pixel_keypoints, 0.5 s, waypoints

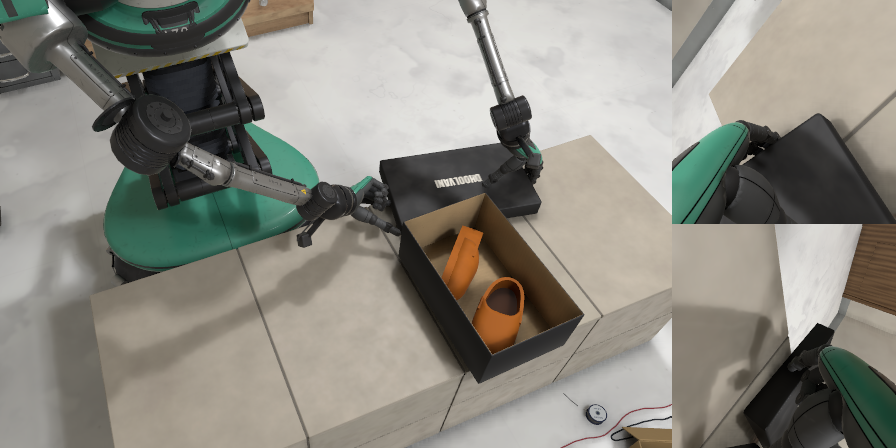R 118 -17 1221, 87 37 33, -8 -55 83, 72, tips 15 -12 123, 16 106 123, 6 44 74, -10 40 66, -22 39 60. L 391 -95 1282, -25 59 77, -93 6 -35, 96, tips 15 12 123, 21 -104 125, 4 -106 126, -12 -106 122, -28 -104 102. Camera 985, 0 -62 -78

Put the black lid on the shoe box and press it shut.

R507454501558504502553471497t500500500i498486503m500500500r500500500l501500501 L697383501649438502687437500t500500500i499512503m500504501r500501500l500500500
